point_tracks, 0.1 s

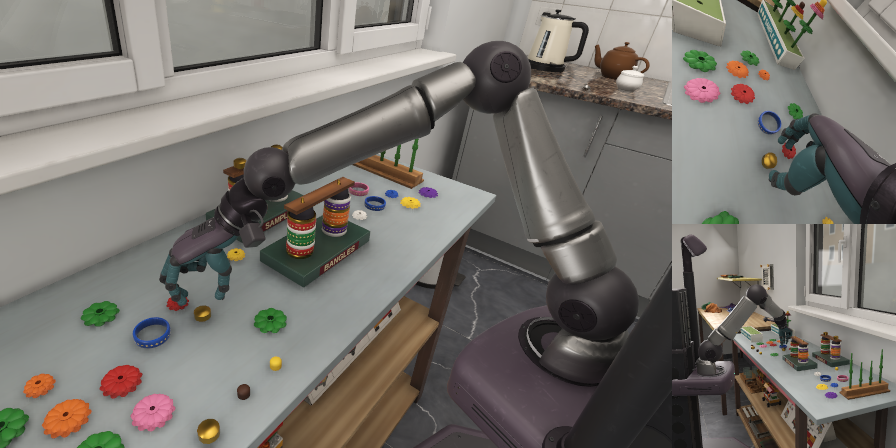R -220 113 700, -8 84 53, -98 3 -19, 42, tips 15 18 125, 24 76 125, 6 75 125, -10 40 67, -22 39 59. Base. Camera 536, 8 -85 -53
0: (192.6, 231.1, 0.636)
1: (219.7, 291.5, 0.706)
2: (179.8, 293.7, 0.694)
3: (0.015, 0.018, 0.125)
4: (0.024, 0.076, 0.125)
5: (0.006, 0.075, 0.125)
6: (-0.010, 0.040, 0.067)
7: (-0.022, 0.039, 0.059)
base: (0.000, 0.000, 0.000)

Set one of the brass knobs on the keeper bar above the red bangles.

0: (192.7, 231.1, 0.636)
1: (219.6, 291.5, 0.706)
2: (179.8, 293.6, 0.694)
7: (-0.021, 0.039, 0.059)
